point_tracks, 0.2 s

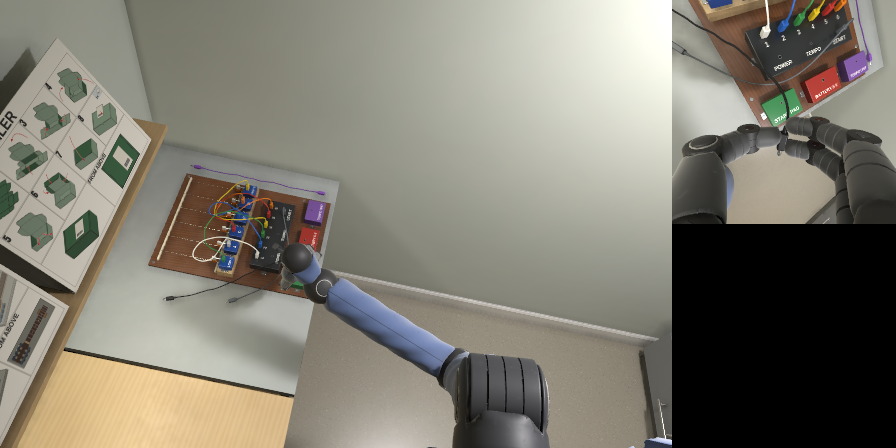R -107 136 1589, -4 19 98, 65 -74 17, 4, tips 0 -15 159, 15 11 160, -15 12 160. Base. Camera 1557, 12 -54 -83
0: (297.6, 263.9, 1.471)
1: (296.3, 271.8, 1.587)
2: (301.5, 265.7, 1.591)
3: (0.000, -0.015, 0.159)
4: (0.015, 0.011, 0.160)
5: (-0.015, 0.012, 0.160)
base: (0.000, 0.000, 0.000)

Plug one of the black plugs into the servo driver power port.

0: (298.2, 259.0, 1.488)
1: (293.2, 260.9, 1.606)
2: (298.2, 256.5, 1.608)
3: (0.000, -0.008, 0.154)
4: (0.015, 0.006, 0.157)
5: (-0.015, 0.005, 0.157)
